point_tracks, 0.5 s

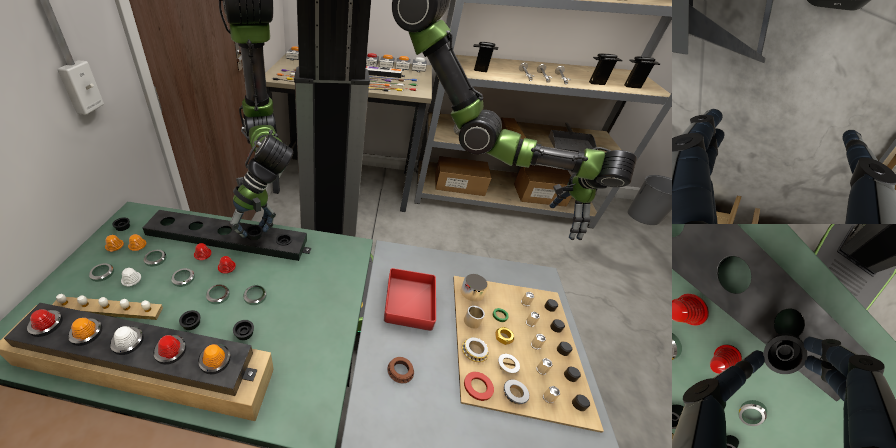R -230 14 1030, -8 72 69, 81 -35 46, 42, tips 0 -29 145, 12 30 147, -12 29 146. L 705 -16 1137, -3 76 65, -1 -65 76, 126, tips 0 75 145, 12 -74 147, -12 -74 147. Camera 761, 3 -76 -65
0: (249.4, 194.8, 0.948)
1: (242.3, 232.0, 1.016)
2: (262.6, 224.2, 1.044)
3: (0.000, -0.029, 0.145)
4: (0.012, 0.030, 0.147)
5: (-0.012, 0.029, 0.146)
10: (581.7, 185.8, 1.059)
11: (552.8, 203.5, 1.192)
12: (575.6, 233.8, 1.081)
13: (0.000, 0.075, 0.145)
14: (0.012, -0.074, 0.147)
15: (-0.012, -0.074, 0.147)

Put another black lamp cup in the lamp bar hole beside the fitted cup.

0: (249.6, 192.4, 0.972)
1: (245.1, 228.1, 1.043)
2: (258.9, 220.9, 1.069)
3: (0.000, -0.026, 0.145)
4: (0.012, 0.027, 0.146)
5: (-0.012, 0.027, 0.146)
10: (581.9, 185.9, 1.059)
11: (553.0, 203.7, 1.192)
12: (575.7, 234.0, 1.081)
